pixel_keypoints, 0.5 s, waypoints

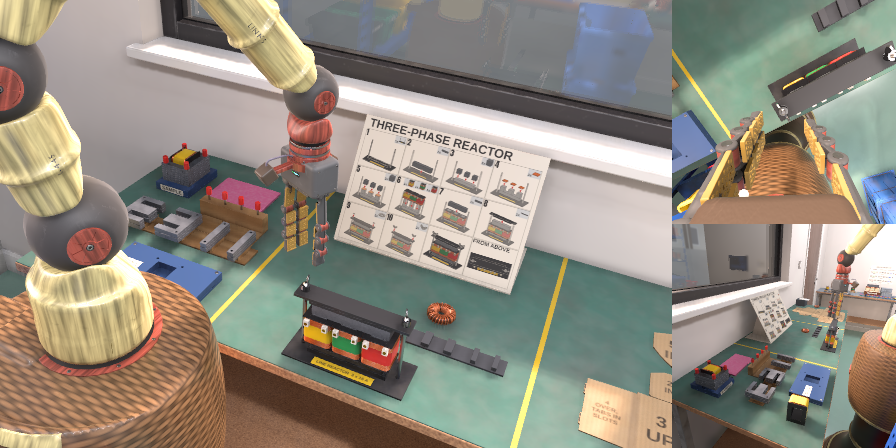R -49 37 1097, -5 83 56, 63 46 -62, 50. Base. Camera 878, 6 -83 -56

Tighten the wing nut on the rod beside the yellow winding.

R473396472447464492497519453 B500500500
